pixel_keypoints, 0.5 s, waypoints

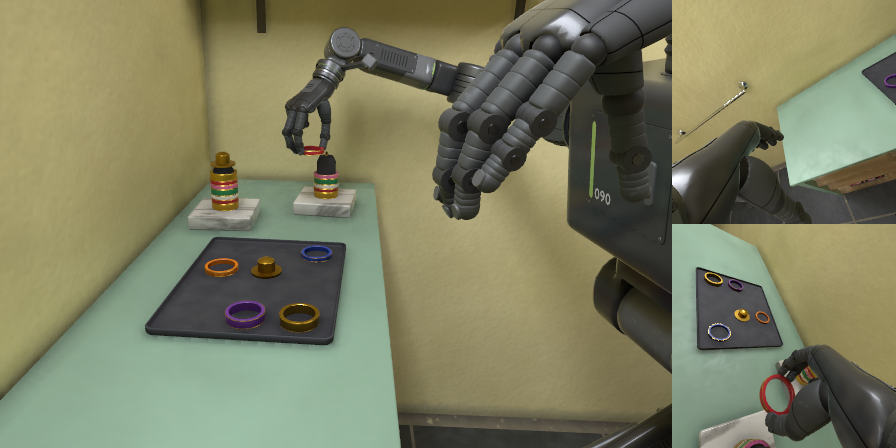R -53 -165 1089, 0 95 32, -73 22 -65, 51, tips 15 14 124, 24 81 125, 6 80 125, -10 41 59, -22 41 53. L 126 -23 310, -2 93 36, 99 -3 13, 96, tips 15 12 123, 21 -106 124, 4 -106 125, -13 -107 122, -28 -104 102. Base. Camera 1179, 2 -93 -36

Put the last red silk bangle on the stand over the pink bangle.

R489296567499375559480379570t500505499i500498500m500497499r500500501l500500500 L745124501
